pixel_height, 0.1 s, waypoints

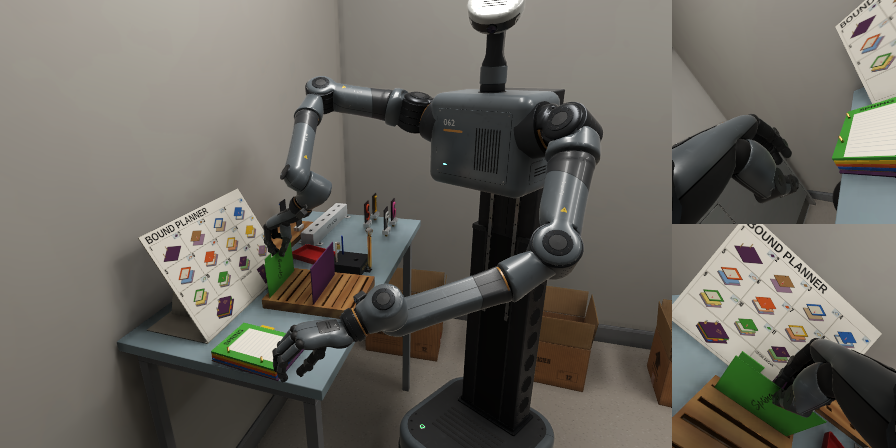R -188 507 1149, -7 100 3, -95 -8 31, 4, tips 17 37 124, 24 57 125, 6 57 125, -13 40 67. L -113 561 709, -50 86 -4, 83 50 27, 26, tips 17 -26 124, 25 -68 125, 6 -68 125, -14 -68 121. Base. Camera 639, -2 35 94, 100 5 0

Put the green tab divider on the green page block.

R278252125501500501496t503526489i499487495m500488495r500500498 L291365078500500500499t500500500i500500500m500500500r500500500 B500500501
